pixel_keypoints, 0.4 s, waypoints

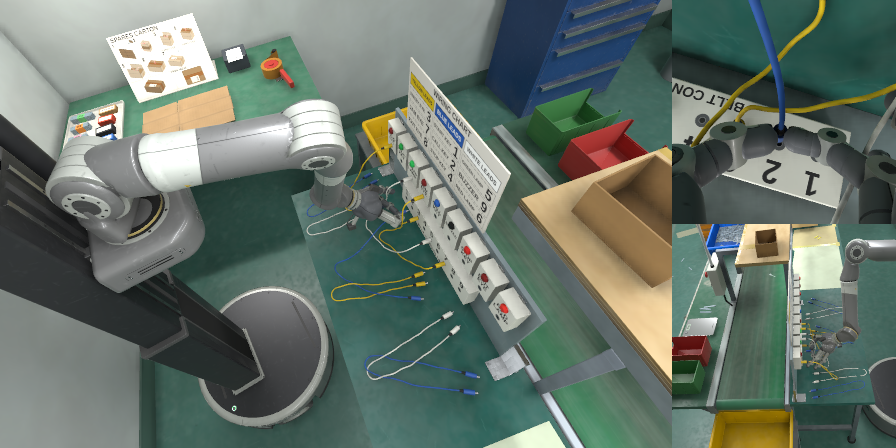R 202 -36 1131, 82 20 54, -33 -60 73, 4, tips 0 -17 160, 30 92 178, 0 10 162, -30 92 178. Base. Camera 1781, -13 -54 -83

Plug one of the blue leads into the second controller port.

R536466498565480502563476495t500511493i500503499m500483490r500503499 B500500500
